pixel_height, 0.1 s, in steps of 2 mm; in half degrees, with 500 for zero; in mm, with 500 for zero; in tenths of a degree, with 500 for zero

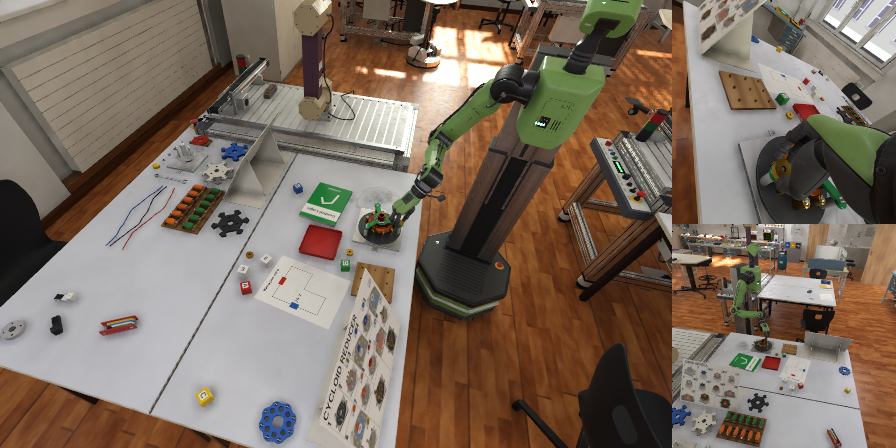R 296 982 908, -1 100 2, -90 0 -44, 18, tips 9 30 123, 26 62 125, 6 64 124, -10 42 56. Base. Camera 1789, 2 74 67, 100 -3 0

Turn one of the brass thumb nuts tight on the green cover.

R399221404493511496485t514537483i495482493m499484492r500501500 B500500500
